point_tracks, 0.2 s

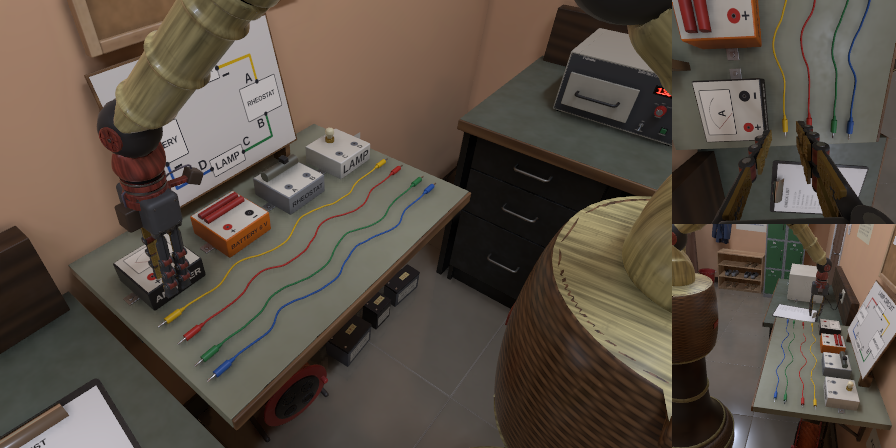R -289 87 821, -4 78 62, 77 42 -49, 40. Base. Camera 710, 0 -75 -66
0: (152.5, 218.6, 0.746)
1: (156.2, 265.9, 0.835)
2: (176.8, 282.3, 0.806)
base: (0.000, 0.000, 0.000)

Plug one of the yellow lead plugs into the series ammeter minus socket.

0: (152.6, 227.5, 0.751)
1: (159.5, 276.1, 0.835)
2: (173.5, 287.5, 0.816)
